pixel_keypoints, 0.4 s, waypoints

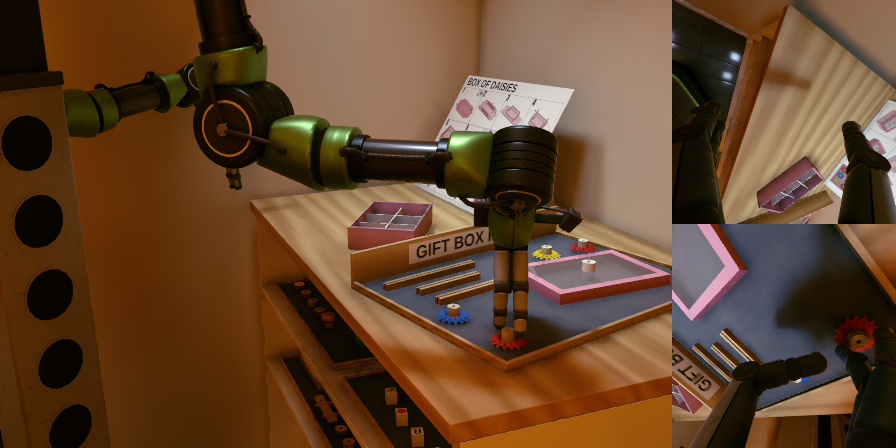R 230 85 965, 7 83 55, -13 55 -82, 36, tips 0 27 115, 12 95 135, -12 65 147. L -162 -128 1540, 36 83 42, 73 -53 43, 126, tips 0 75 146, 12 -74 147, -12 -74 147. Base. Camera 413, -3 -96 -28

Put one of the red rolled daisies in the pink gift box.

R673485501666578499668613503t500500500i500497502m500500500 L402337501450388500400435501t500500499i500500500m500500500 B500500500
